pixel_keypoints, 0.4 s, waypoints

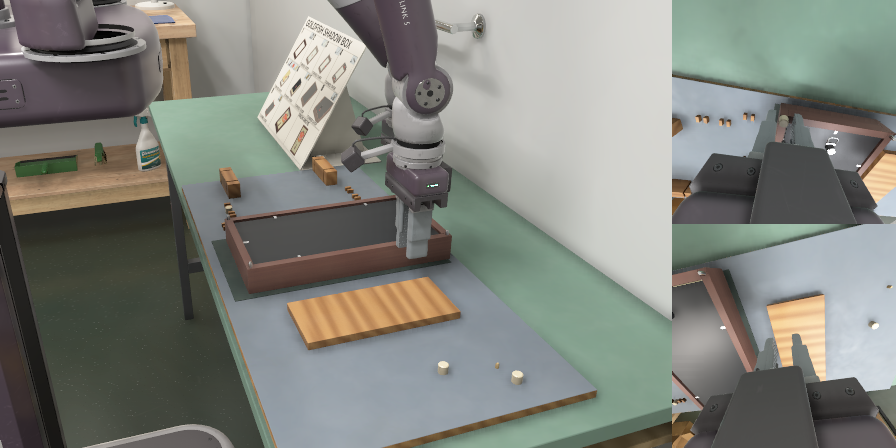R 106 27 919, -1 90 44, 33 42 -85, 24. L 120 -64 1178, 1 90 43, 33 40 -85, 24. Base. Camera 524, 0 -90 -44

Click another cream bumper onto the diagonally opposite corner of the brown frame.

R597457409584572416599597412 L568341496569443498561432494 B500501500
